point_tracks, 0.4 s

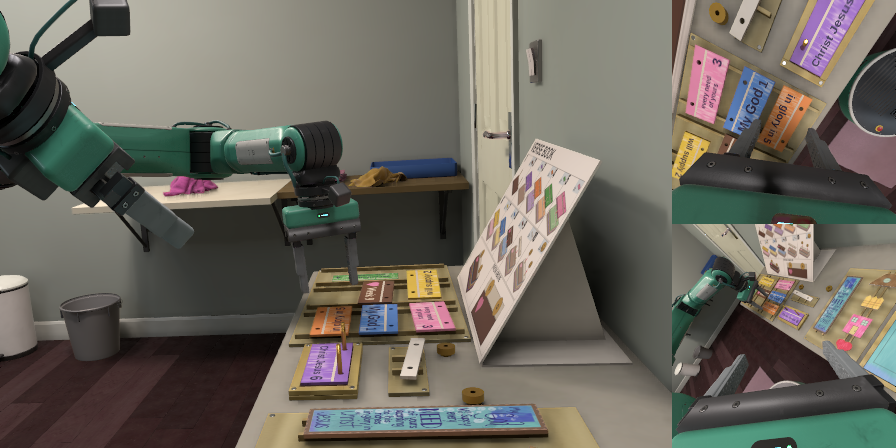R -169 -23 570, 38 44 82, 66 49 -57, 110. L -11 87 1024, 12 98 18, -97 15 -18, 66. Camera 354, -6 -98 -18
0: (34.8, 116.8, 0.472)
1: (104.3, 162.8, 0.607)
2: (178.2, 233.8, 0.533)
10: (318.4, 203.4, 1.003)
11: (300.5, 284.0, 1.016)
12: (354.9, 274.8, 1.032)

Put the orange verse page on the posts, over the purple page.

0: (34.7, 117.0, 0.472)
1: (104.2, 162.9, 0.607)
2: (178.2, 233.9, 0.533)
10: (323.8, 210.6, 1.019)
11: (302.1, 287.0, 1.044)
12: (356.7, 284.1, 1.038)
